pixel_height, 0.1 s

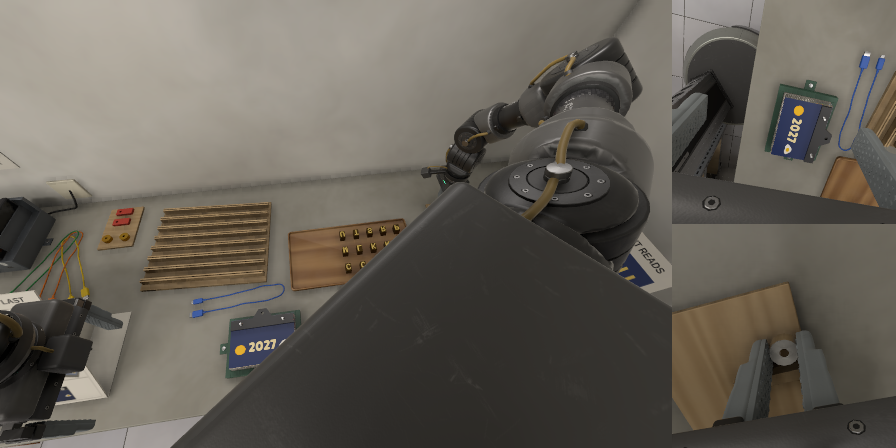R 342 714 562, 0 100 0, -10 0 99, 20. L -319 417 46, 0 100 0, -14 0 99, 110. Base. Head -44 56. Camera 735, 0 83 56, 100 0 0

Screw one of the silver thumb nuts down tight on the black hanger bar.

R440202024500500500490 L096369319 B500500500
